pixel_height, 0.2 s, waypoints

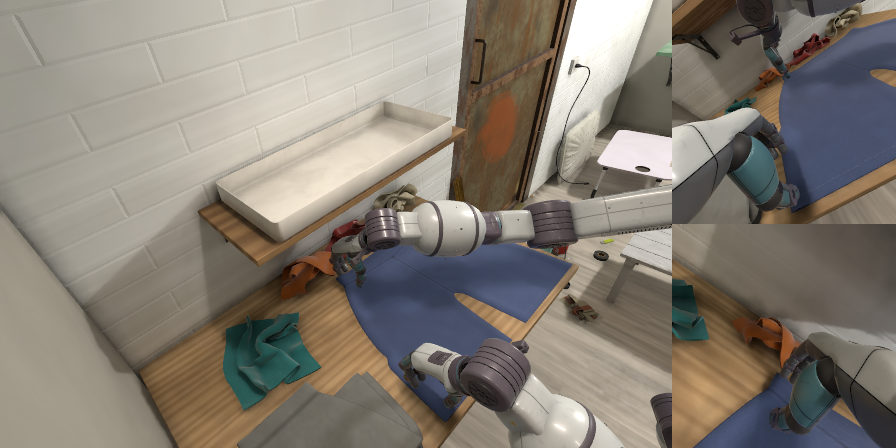R -45 795 775, 0 100 0, -68 0 73, 54, tips 22 21 153, 30 95 155, 6 95 154. L 126 793 418, 0 100 0, 68 0 -73, 55, tips 21 -20 153, 30 -96 155, 6 -96 154. Base. Camera 844, -7 61 79, 99 11 0

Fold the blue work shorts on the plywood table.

R349275046500500501501t500500500i500500500m500500500 L433388048500498500499t500500500i500500500m500500500 B500501500
